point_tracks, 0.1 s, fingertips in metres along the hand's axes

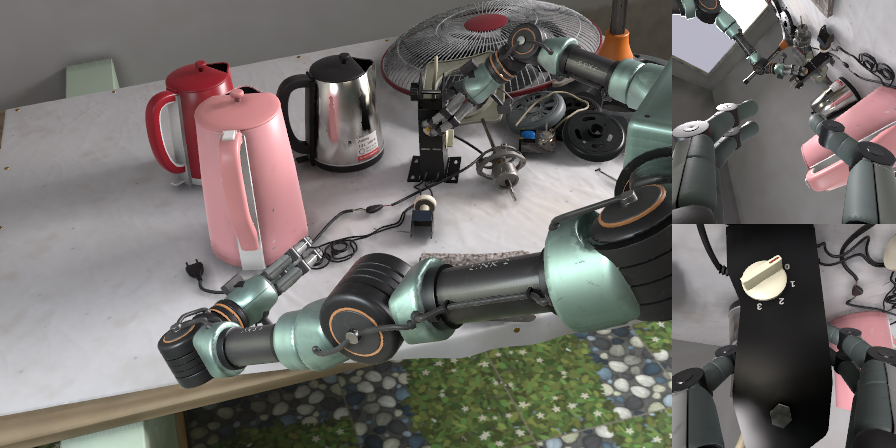R 194 -213 1753, -70 49 53, -18 59 -79, 67, tips 0 -42 145, 12 42 147, -12 41 147. L -56 51 1340, 58 -52 62, -49 39 78, 50, tips 0 34 146, 12 -33 147, -12 -33 147. Camera 1004, -9 -81 -58
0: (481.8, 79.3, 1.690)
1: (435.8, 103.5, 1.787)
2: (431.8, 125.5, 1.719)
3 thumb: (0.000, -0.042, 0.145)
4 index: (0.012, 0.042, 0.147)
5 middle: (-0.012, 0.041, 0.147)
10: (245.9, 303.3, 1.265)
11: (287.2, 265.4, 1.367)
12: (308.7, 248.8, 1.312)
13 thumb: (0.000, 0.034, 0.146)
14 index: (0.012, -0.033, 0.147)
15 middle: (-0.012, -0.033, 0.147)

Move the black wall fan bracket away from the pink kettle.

0: (481.8, 79.3, 1.689)
1: (435.7, 103.6, 1.786)
2: (431.7, 125.6, 1.718)
3 thumb: (0.000, -0.043, 0.145)
4 index: (0.012, 0.044, 0.147)
5 middle: (-0.012, 0.042, 0.147)
10: (245.7, 303.4, 1.264)
11: (287.1, 265.5, 1.367)
12: (308.7, 248.8, 1.312)
